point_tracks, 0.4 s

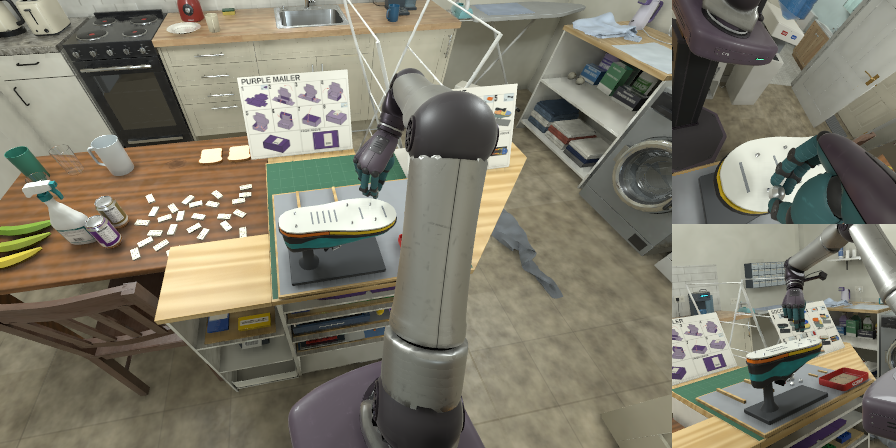R 96 -83 748, 0 65 76, -63 59 -50, 10, tips 15 32 124, 24 58 126, 6 57 125, -10 43 56, -22 42 51. Base. Camera 770, 0 -65 -76
0: (379.5, 148.4, 0.657)
1: (377.7, 186.0, 0.755)
2: (370.8, 192.6, 0.740)
3: (0.015, 0.032, 0.124)
4: (0.024, 0.058, 0.126)
5: (0.006, 0.057, 0.125)
6: (-0.010, 0.043, 0.056)
7: (-0.022, 0.042, 0.051)
base: (0.000, 0.000, 0.000)

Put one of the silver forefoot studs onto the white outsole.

0: (375.0, 157.3, 0.666)
1: (371.9, 194.3, 0.763)
2: (368.8, 199.3, 0.751)
3: (0.016, 0.044, 0.121)
4: (0.022, 0.051, 0.123)
5: (0.006, 0.053, 0.123)
6: (-0.010, 0.044, 0.056)
7: (-0.021, 0.041, 0.051)
